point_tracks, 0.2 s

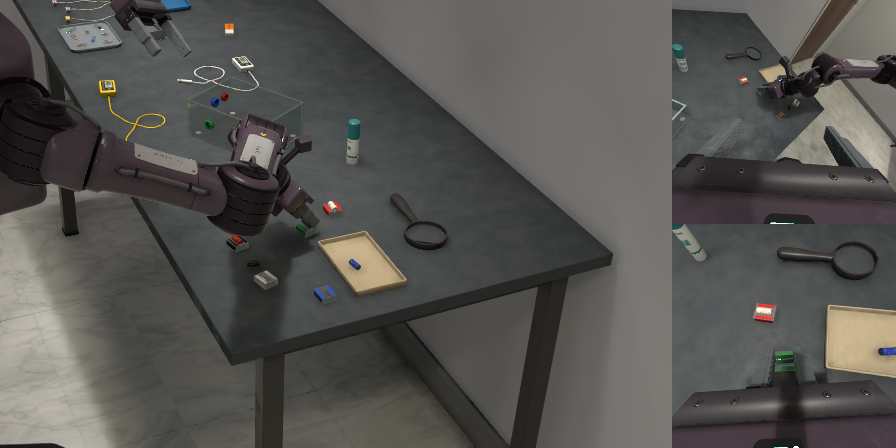R -53 -15 2113, 46 48 75, 60 46 -66, 23. L -307 -322 2061, 59 80 -9, -32 13 -94, 110. Camera 1172, 4 -84 -54
0: (275.0, 182.8, 2.023)
1: (300.1, 210.0, 2.127)
2: (313.4, 220.4, 2.098)
10: (130.9, -3.4, 2.072)
11: (151.3, 47.1, 2.000)
12: (184.0, 48.5, 2.122)

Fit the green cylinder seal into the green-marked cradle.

0: (274.5, 184.7, 2.025)
1: (300.4, 212.3, 2.127)
2: (312.1, 221.6, 2.102)
10: (130.6, -3.5, 2.072)
11: (151.0, 47.1, 2.000)
12: (183.7, 48.3, 2.122)
